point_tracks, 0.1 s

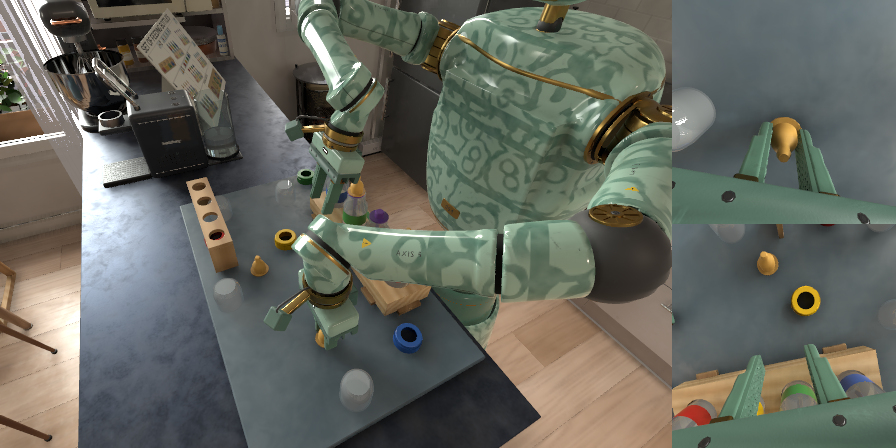R -27 -46 666, -28 77 57, -46 -63 63, 42. L -17 184 577, -3 73 68, -45 -62 64, 25. Base. Camera 572, 3 -72 -69
0: (338.3, 143.0, 0.598)
1: (327.9, 208.7, 0.647)
2: (314.1, 190.0, 0.686)
10: (326.3, 290.2, 0.495)
11: (319.4, 322.0, 0.592)
12: (331.0, 344.0, 0.563)
base: (0.000, 0.000, 0.000)

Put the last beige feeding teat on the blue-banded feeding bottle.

0: (312.4, 157.6, 0.590)
1: (305.5, 222.8, 0.641)
2: (292.8, 203.1, 0.680)
10: (337.2, 259.2, 0.492)
11: (330.2, 298.8, 0.584)
12: (339.1, 314.0, 0.564)
